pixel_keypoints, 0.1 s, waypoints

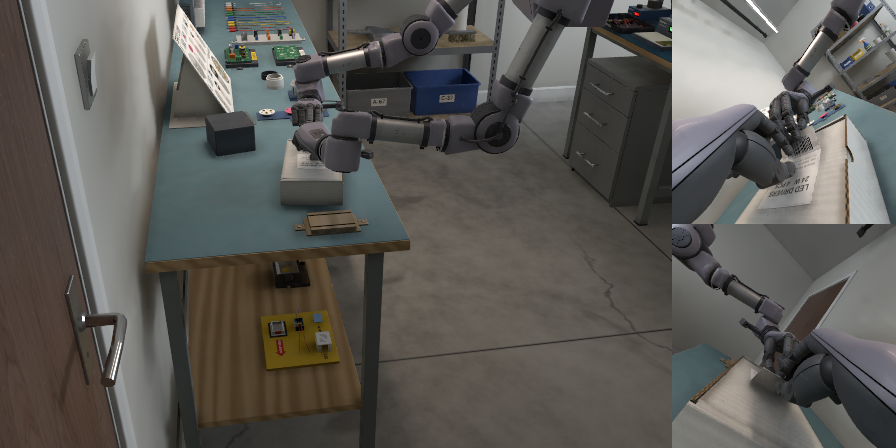R -55 -206 1693, 0 95 -30, 0 -30 -95, 0, tips 14 43 123, 21 55 125, 5 56 125, -12 43 55, -28 40 51. L -59 -174 1654, -28 36 89, 32 91 -27, 0, tips 15 -36 124, 22 -59 125, 5 -44 75, -11 -40 66, -27 -38 60. Base. Camera 771, 0 -86 -51

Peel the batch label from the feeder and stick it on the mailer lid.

R478310500477377500477372500t501505498i500497499m500498499r500499501l500500500 L488359503477402502474387504t500505501i500500500m500500500r500500500l500500500 B500500500
